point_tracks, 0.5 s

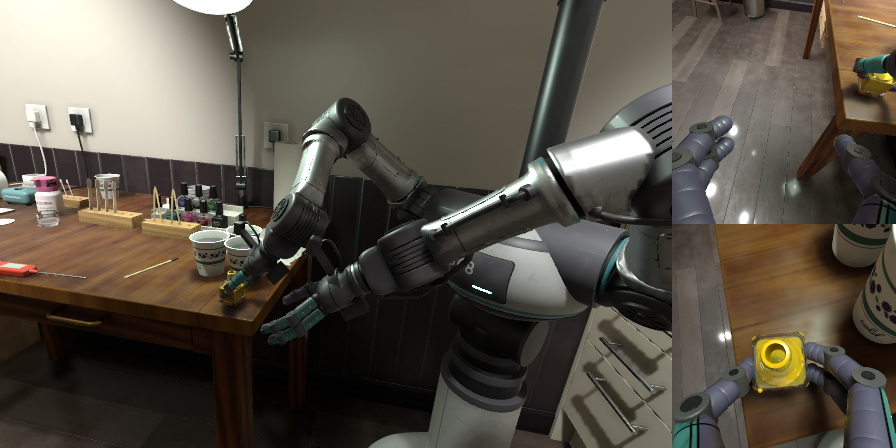R -164 103 529, -65 62 43, 34 -26 90, 26, tips 0 -21 96, 8 16 96, -8 16 96. L -65 109 395, -86 44 24, 12 -29 95, 62, tips 0 37 96, 8 -36 97, -8 -36 97. Camera 1047, 7 -95 -30
0: (276.7, 242.0, 0.478)
1: (224.9, 292.8, 0.509)
2: (242.5, 280.4, 0.550)
3: (0.000, -0.021, 0.096)
4: (0.008, 0.016, 0.096)
5: (-0.008, 0.016, 0.096)
10: (369.4, 273.2, 0.366)
11: (289.5, 296.4, 0.433)
12: (270.9, 334.3, 0.356)
13: (0.000, 0.037, 0.096)
14: (0.008, -0.036, 0.097)
15: (-0.008, -0.036, 0.097)

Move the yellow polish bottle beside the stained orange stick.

0: (276.7, 236.8, 0.476)
1: (227.7, 286.0, 0.513)
2: (239.6, 277.9, 0.541)
3: (0.000, 0.001, 0.087)
4: (0.008, -0.001, 0.090)
5: (-0.008, -0.001, 0.090)
10: (369.5, 273.2, 0.366)
11: (289.6, 296.3, 0.434)
12: (270.8, 334.5, 0.355)
14: (0.008, -0.036, 0.096)
15: (-0.008, -0.036, 0.096)
